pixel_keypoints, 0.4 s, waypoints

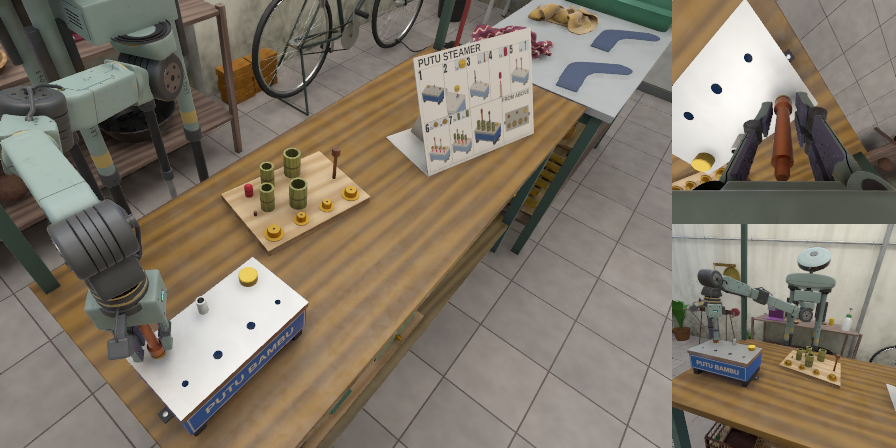R -280 179 654, -7 66 75, -98 10 -18, 29. Base. Camera 781, 7 -66 -75

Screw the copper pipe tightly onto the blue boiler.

R295610501329655516305693484 B501499500
